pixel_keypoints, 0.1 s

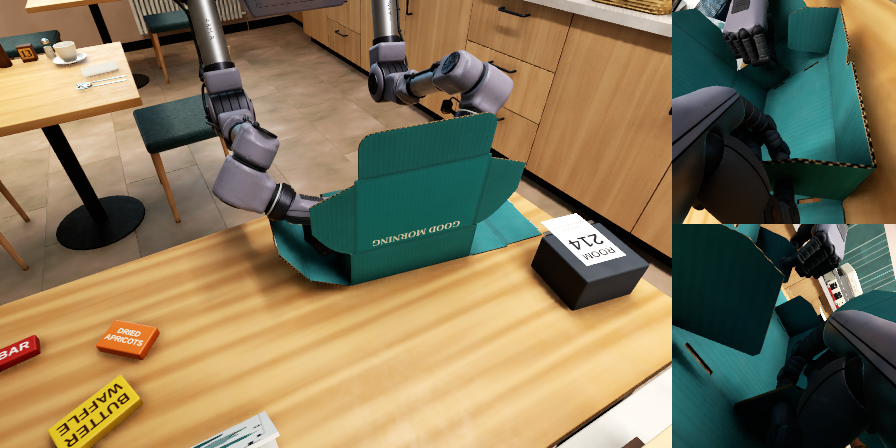R 15 47 745, 42 85 33, 89 -46 6, 0, tips 15 33 109, 21 46 109, 5 47 62, -12 43 56, -28 41 51. L 207 -63 836, 3 86 52, 76 -35 54, 0, tips 14 -34 109, 21 -47 107, 5 -47 69, -12 -41 57, -27 -38 53. Base. Camera 567, -4 -75 -66

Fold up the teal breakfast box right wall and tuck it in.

R479455506502543508512535508t508519491i499485485m500499501r500499500l500499500 L613392485606468500601473499t504482490i499509493m500500498r500500499l500499499 B500500500
